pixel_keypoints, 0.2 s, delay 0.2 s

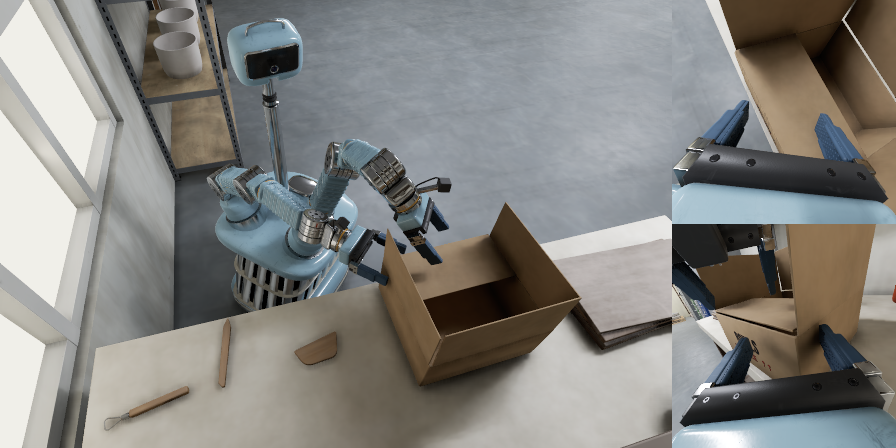R 134 94 912, 86 39 -31, -50 65 -57, 94. L 233 41 871, 62 66 42, -33 70 -63, 94. Camera 860, 0 -64 -77

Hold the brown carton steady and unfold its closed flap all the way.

R511527500564533500544583500 L586518448610603452619540452
